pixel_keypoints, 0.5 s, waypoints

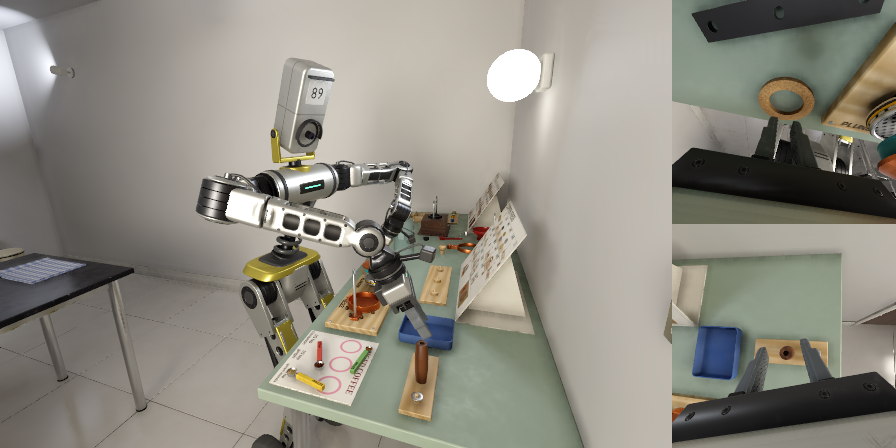R 172 199 659, 54 83 16, -12 27 -96, 45. L 149 128 1262, -39 83 40, -38 25 -89, 19. Base. Camera 1314, -5 -97 -26

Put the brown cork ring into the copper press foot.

R554575500 L552527510536567510539562509 B500500500
